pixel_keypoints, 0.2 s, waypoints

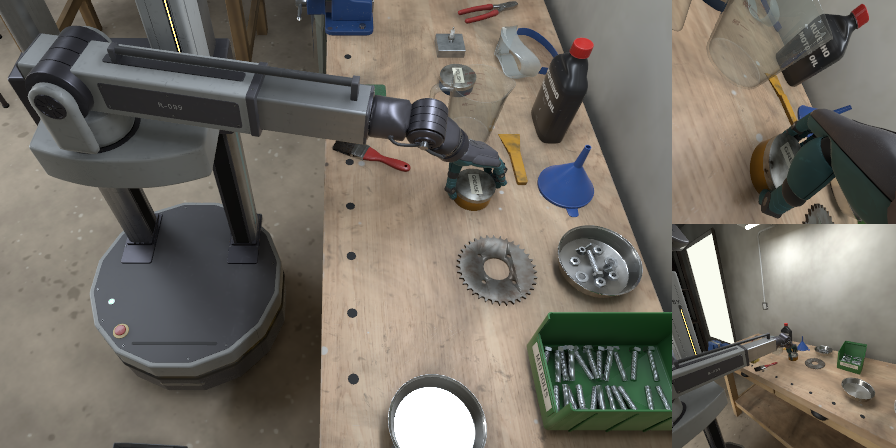R 282 -81 1079, 15 73 67, 90 -39 22, 78, tips 15 1 122, 21 95 122, 4 92 123, -12 89 120, -28 90 104. Camera 869, 0 -57 -82

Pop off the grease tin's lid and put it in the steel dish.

R636368500619452502650429498t501534497i499471501m500495500r500496500l501498501
